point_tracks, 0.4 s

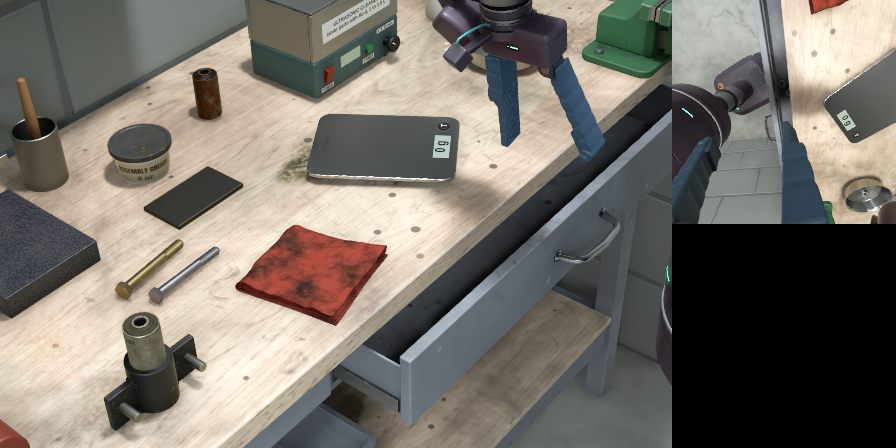R 238 -121 1467, 16 73 66, -79 -31 53, 105. Camera 940, -5 -79 -61
0: (508.4, 57.8, 1.388)
1: (555.0, 145.2, 1.434)
2: (473.5, 120.2, 1.500)

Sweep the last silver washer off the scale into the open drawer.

0: (507.8, 54.8, 1.386)
1: (559.2, 143.4, 1.428)
2: (470.0, 117.1, 1.502)
